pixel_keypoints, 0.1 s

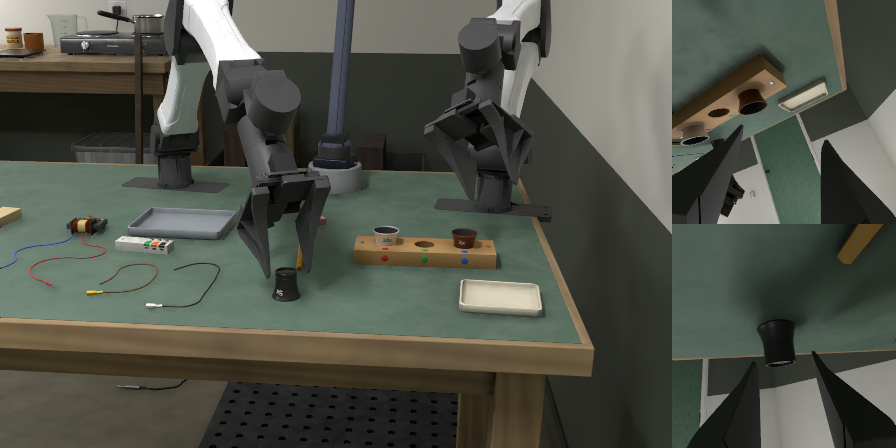R -63 54 1050, 28 87 -41, 92 -11 38, 52. L 226 -57 1185, -18 84 -51, 67 -27 -69, 75. Camera 417, 0 -95 -31

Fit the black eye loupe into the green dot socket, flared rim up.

R429449499423575498479562500 L661344500
